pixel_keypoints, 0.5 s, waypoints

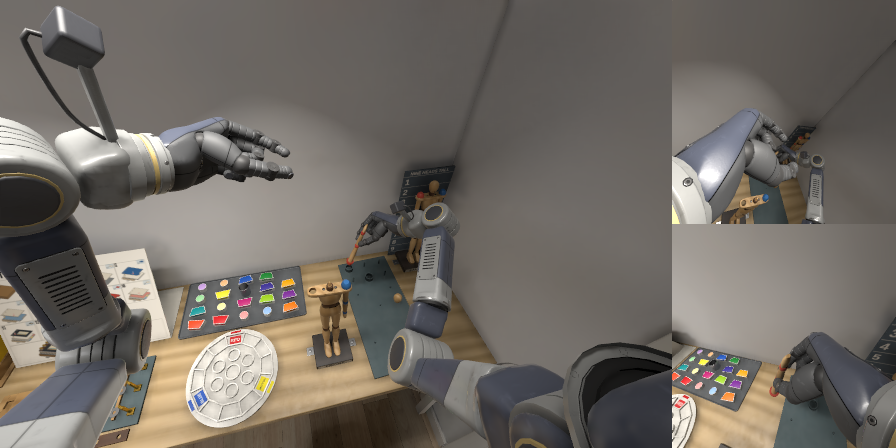R 72 46 757, -65 64 41, -22 -67 71, 2, tips 15 34 124, 16 57 125, 7 45 63, -10 43 55, -22 42 51. L -74 -85 349, 89 18 43, 21 67 -71, 23, tips 15 -21 124, 15 -73 126, 7 -43 74, -10 -40 66, -21 -39 60. Base. Camera 1633, 0 -73 -69

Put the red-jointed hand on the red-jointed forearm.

R568489475528518423525513416t501511496i502490496m500499500r500499500l501500500 L343360499445417494443392503t500500500i500500500m500500500r500500499l500500500 B500500500
